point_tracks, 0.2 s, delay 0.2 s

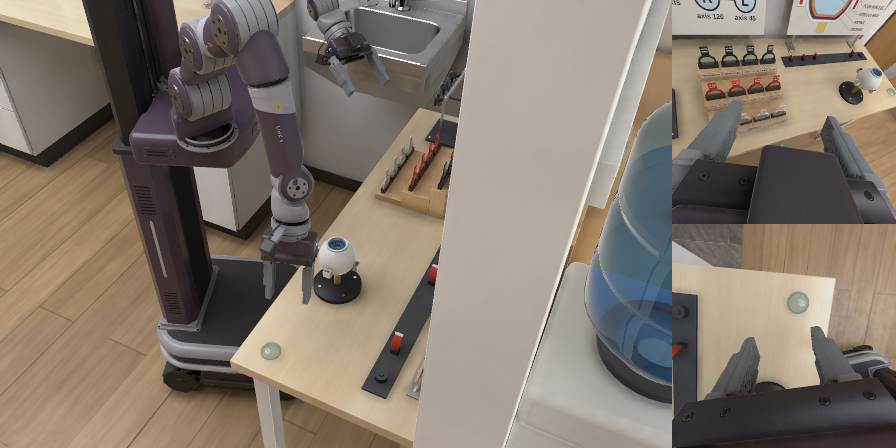R -89 128 1243, -6 91 41, -98 -13 14, 60. L 73 -329 1561, 46 87 -15, -79 33 -51, 94. Base. Camera 1062, -1 -73 -68
0: (289.3, 233.7, 1.194)
1: (308.1, 294.7, 1.237)
2: (266.6, 288.7, 1.249)
10: (342.1, 40.6, 1.579)
11: (346.9, 88.6, 1.532)
12: (384.3, 77.7, 1.590)
base: (0.000, 0.000, 0.000)

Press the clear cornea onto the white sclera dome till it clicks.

0: (271.6, 277.0, 1.197)
1: (287.0, 338.3, 1.237)
2: (247.7, 327.3, 1.256)
10: (342.0, 40.8, 1.579)
11: (346.8, 88.8, 1.531)
12: (384.2, 77.8, 1.589)
